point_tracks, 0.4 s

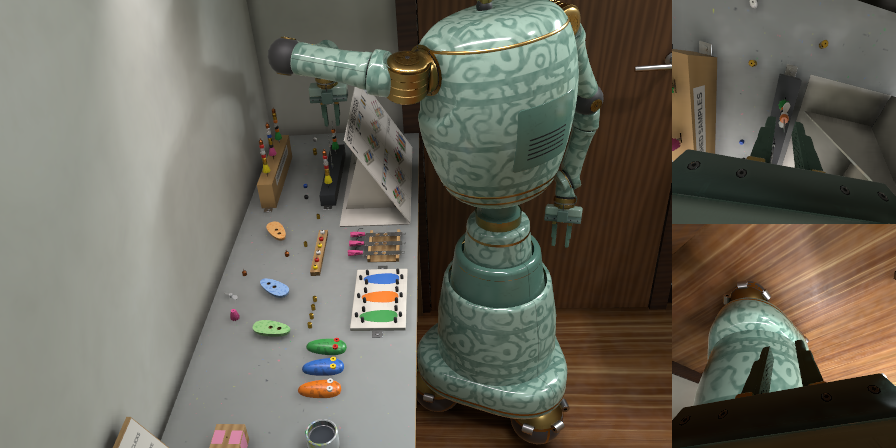R 732 61 2239, -2 97 24, 93 11 -36, 30. L -12 -312 2090, 11 82 56, 99 -4 -14, 23. Base. Camera 1866, -11 -82 -56
0: (563.1, 205.7, 2.211)
1: (551.4, 240.7, 2.248)
2: (567.4, 242.6, 2.230)
10: (326.6, 83.6, 2.023)
11: (338.2, 120.0, 2.087)
12: (324.1, 120.8, 2.093)
base: (0.000, 0.000, 0.000)

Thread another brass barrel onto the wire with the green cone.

0: (563.2, 205.7, 2.210)
1: (551.4, 240.7, 2.248)
2: (567.5, 242.6, 2.230)
10: (325.0, 71.8, 2.032)
11: (336.7, 108.5, 2.095)
12: (322.8, 110.8, 2.093)
